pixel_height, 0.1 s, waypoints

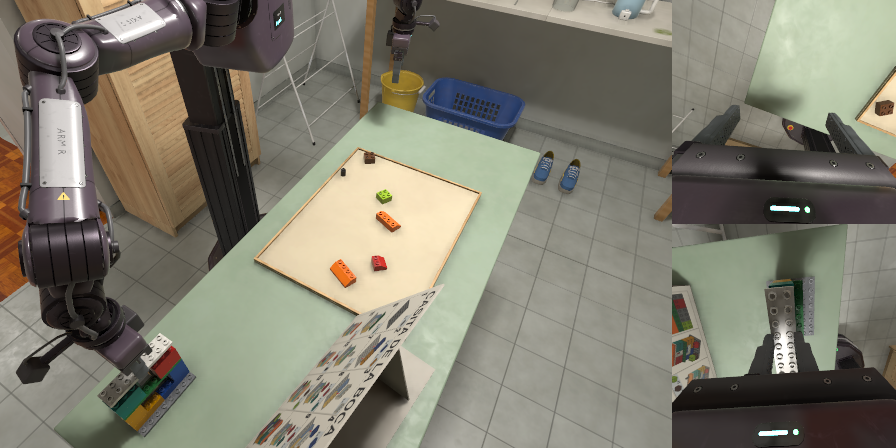R -322 648 279, 1 100 0, -85 0 53, 25. L 203 617 1227, 0 100 0, -22 0 -97, 110. Base. Camera 795, 1 74 68, 100 -1 0

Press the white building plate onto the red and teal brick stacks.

R130367142500500500475 L397069178500500500500 B500500500
